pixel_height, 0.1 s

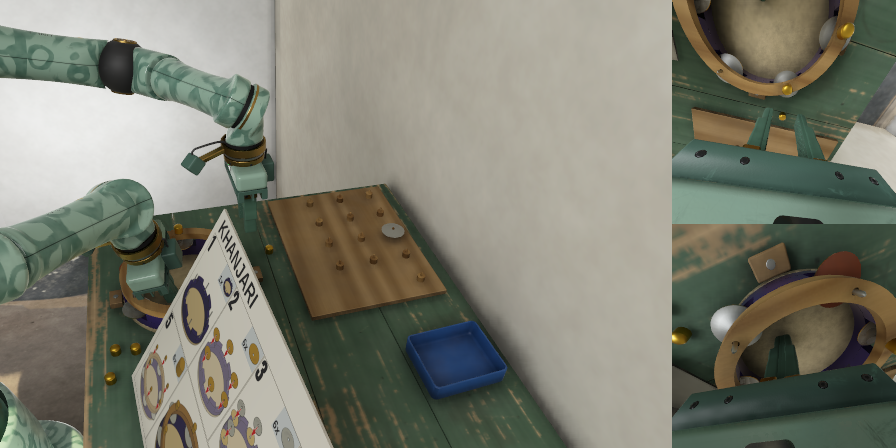R -229 661 637, 17 96 20, -19 -16 97, 0. L -117 585 750, 1 100 -1, -34 1 94, 32. Base. Camera 676, 4 62 79, 100 -6 0

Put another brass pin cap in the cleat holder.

R170298005500500501500 L231221090500516501500 B500500500
